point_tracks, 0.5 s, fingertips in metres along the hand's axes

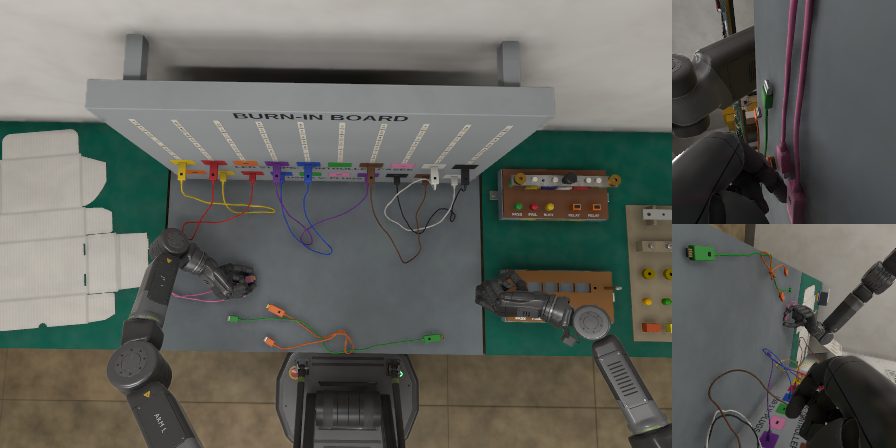R 346 119 1109, -34 -66 68, -91 41 -6, 16, tips 17 25 106, 17 69 108, 7 44 74, -10 40 66, -21 39 60. L -219 139 1254, 78 -9 61, -21 -97 12, 13, tips 15 -27 125, 15 -67 125, 6 -43 74, -10 -40 66, -21 -39 60. Base. Camera 1275, 1 -13 -99
0: (520.6, 318.0, 1.028)
1: (496.2, 272.6, 1.110)
2: (481.8, 279.4, 1.108)
3 thumb: (0.017, 0.025, 0.106)
4 index: (0.017, 0.069, 0.108)
5 middle: (0.007, 0.044, 0.074)
6 ring: (-0.010, 0.040, 0.066)
7 little: (-0.021, 0.039, 0.060)
10: (204.3, 285.9, 1.180)
11: (247.8, 271.3, 1.256)
12: (250.2, 284.3, 1.252)
13 thumb: (0.015, -0.027, 0.125)
14 index: (0.015, -0.067, 0.125)
15 middle: (0.006, -0.043, 0.074)
16 ring: (-0.010, -0.040, 0.066)
17 little: (-0.021, -0.039, 0.060)
base: (0.000, 0.000, 0.000)

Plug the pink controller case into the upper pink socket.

0: (520.5, 318.0, 1.028)
1: (496.2, 272.6, 1.110)
2: (481.7, 279.4, 1.108)
6 ring: (-0.010, 0.040, 0.065)
7 little: (-0.021, 0.039, 0.061)
10: (193.7, 288.1, 1.181)
11: (237.8, 273.4, 1.257)
12: (240.2, 286.4, 1.253)
13 thumb: (0.016, -0.027, 0.125)
14 index: (0.015, -0.066, 0.125)
